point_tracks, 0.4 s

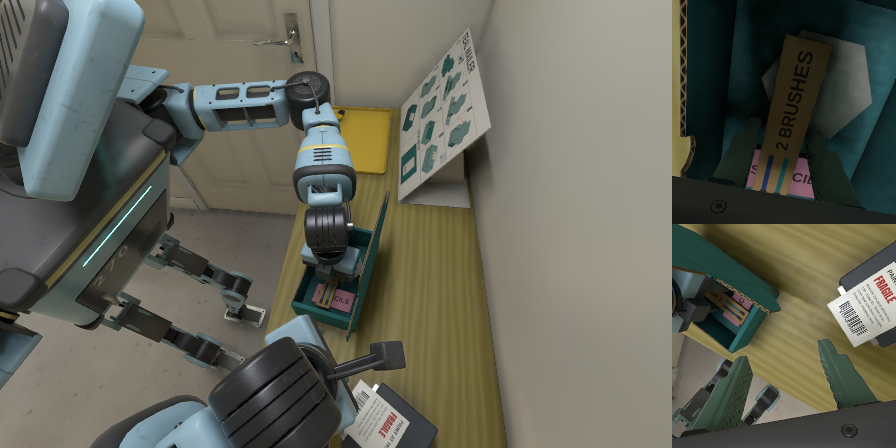R -11 182 409, 15 26 95, 49 82 -30, 58. L -7 120 692, 5 55 83, 94 25 -22, 40. Base. Camera 668, -5 -55 -83
0: (305.7, 376.8, 0.294)
1: (313.6, 330.3, 0.420)
2: (341.1, 384.4, 0.397)
10: (328.8, 250.4, 0.592)
11: (344.5, 278.7, 0.686)
12: (320.0, 271.2, 0.699)
base: (0.000, 0.000, 0.000)

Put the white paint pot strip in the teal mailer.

0: (305.6, 377.1, 0.294)
1: (313.5, 330.5, 0.420)
2: (341.0, 384.6, 0.397)
10: (327.2, 231.5, 0.540)
11: (344.5, 264.9, 0.634)
12: (318.0, 257.1, 0.647)
